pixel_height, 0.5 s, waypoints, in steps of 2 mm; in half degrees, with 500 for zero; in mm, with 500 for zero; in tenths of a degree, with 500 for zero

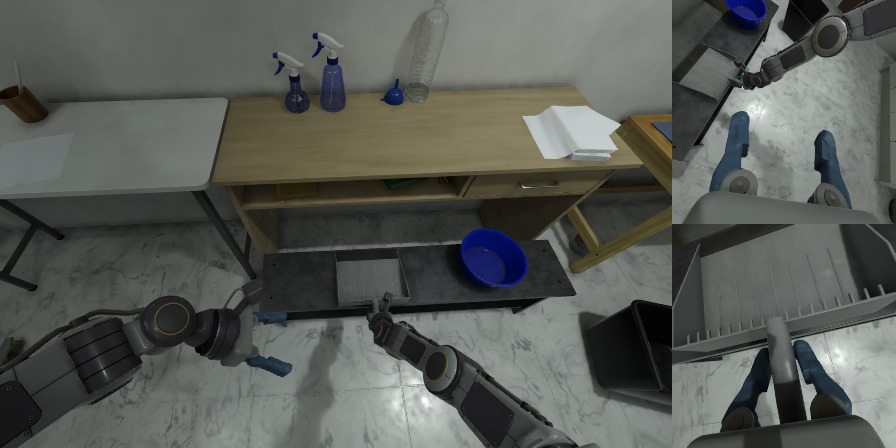R 133 948 260, -4 79 62, 100 0 6, 21. L -91 494 86, 73 69 1, 21 -21 -96, 72. Base. Camera 1322, 0 84 54, 100 0 0

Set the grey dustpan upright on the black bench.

R374310185501500500479 L280340414
